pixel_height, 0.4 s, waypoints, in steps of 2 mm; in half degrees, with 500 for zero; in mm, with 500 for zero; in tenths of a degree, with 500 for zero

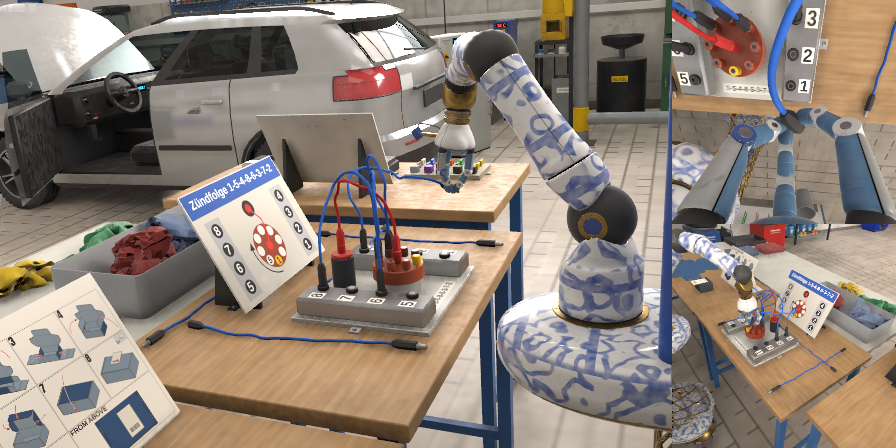R 227 441 1626, -14 99 0, 77 11 63, 7, tips 0 -3 146, 22 12 146, -5 5 148. Base. Camera 1496, -3 30 95, 100 9 0

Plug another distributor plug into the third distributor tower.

R430199526499529559517t500524483i470483481m530480472
